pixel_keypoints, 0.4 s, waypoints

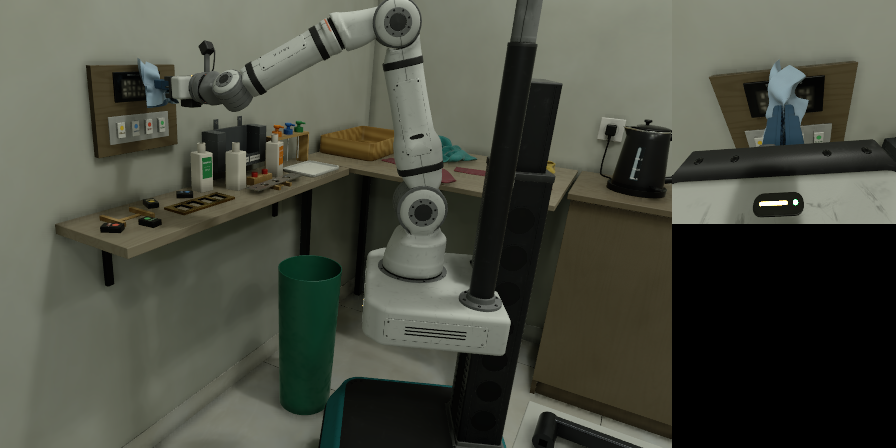R -413 -331 1245, -85 -19 48, 52 -25 82, 3. Base. Camera 1231, 6 -94 -33

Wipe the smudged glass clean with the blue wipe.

R338301493296295488307294493 B500500500
